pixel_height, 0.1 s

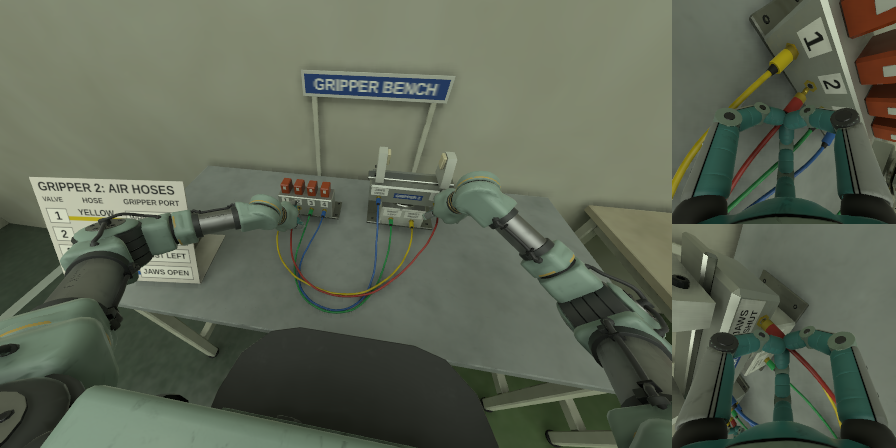R 315 482 506, 10 79 60, -12 61 -78, 1, tips 0 -7 130, 9 3 135, -9 3 135. L -146 567 562, 15 74 65, 17 -67 72, 1, tips 0 8 131, 8 -2 135, -9 -2 135. Base. Camera 612, 0 73 69, 100 0 0

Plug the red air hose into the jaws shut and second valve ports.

R436211130500500500499t500504498i483493487m518493486 L295216045500500500499t500497498i486506490m514505490 B500500500
